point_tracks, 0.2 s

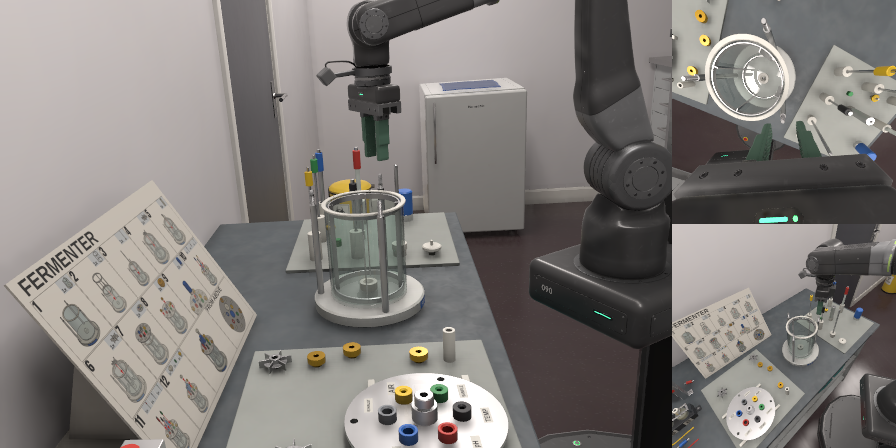R 74 -131 1133, 7 95 32, -44 -25 86, 34. Base. Camera 512, -8 -94 -32
0: (371.7, 83.9, 1.095)
1: (382.9, 153.2, 1.110)
2: (368.1, 148.6, 1.156)
base: (0.000, 0.000, 0.000)

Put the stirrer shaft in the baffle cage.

0: (379.1, 80.7, 1.138)
1: (389.0, 147.1, 1.156)
2: (376.6, 143.2, 1.198)
